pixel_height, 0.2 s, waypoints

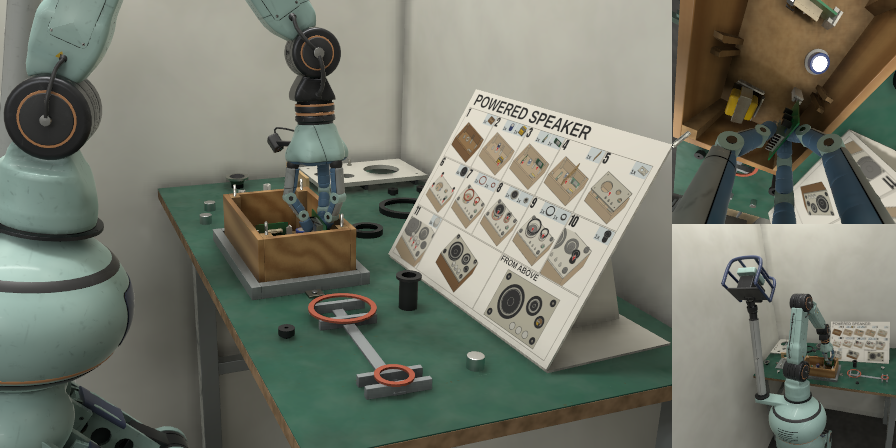R -23 397 1197, 4 99 -11, 95 -1 32, 8, tips 0 -18 150, 8 4 147, -7 5 148. Base. Camera 481, 0 32 95, 100 0 0

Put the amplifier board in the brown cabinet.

R319221081498500499492t500512495i497492497m503491497 B500500500
